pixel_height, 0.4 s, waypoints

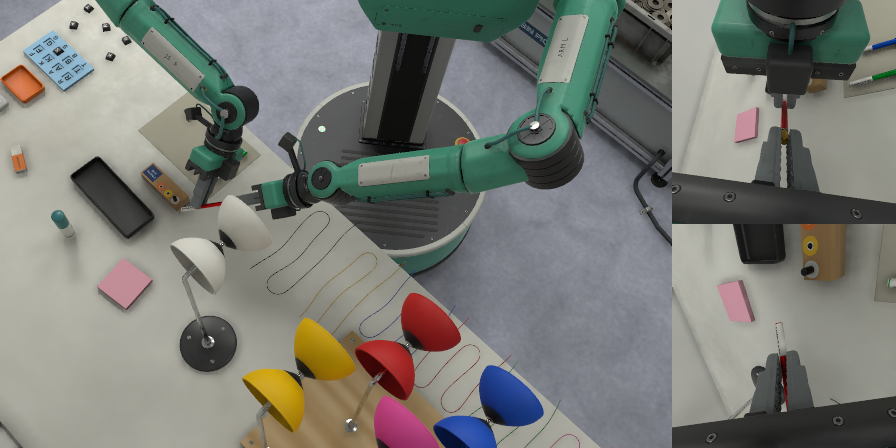R -188 1334 631, -35 75 -55, 49 65 58, 6. L -108 1292 612, -83 55 7, 51 71 47, 7. Camera 1437, 5 91 40, 100 -6 0

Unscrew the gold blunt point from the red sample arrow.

R198200103500500500494 L238200146531480497493
